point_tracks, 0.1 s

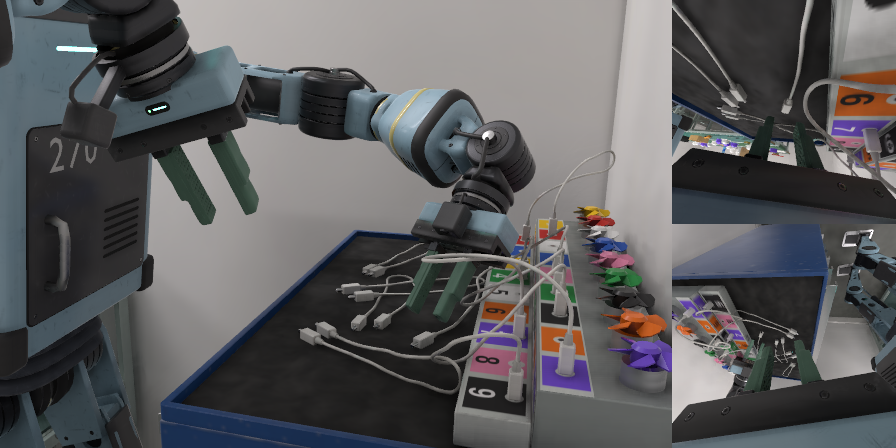R -94 -19 542, 32 75 58, -95 22 23, 30. L 107 93 730, -47 84 -29, 71 16 -68, 28. Base. Camera 310, 0 -97 -24
0: (156.5, 76.3, 0.473)
1: (251.1, 194.4, 0.536)
2: (197.6, 207.8, 0.548)
10: (471.2, 216.5, 0.764)
11: (446.3, 309.5, 0.713)
12: (412.0, 299.0, 0.746)
base: (0.000, 0.000, 0.000)

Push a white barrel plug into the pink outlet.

0: (156.8, 76.7, 0.473)
1: (251.2, 194.8, 0.536)
2: (197.8, 208.2, 0.548)
10: (469.0, 234.4, 0.767)
11: (444.5, 329.2, 0.720)
12: (411.8, 318.3, 0.751)
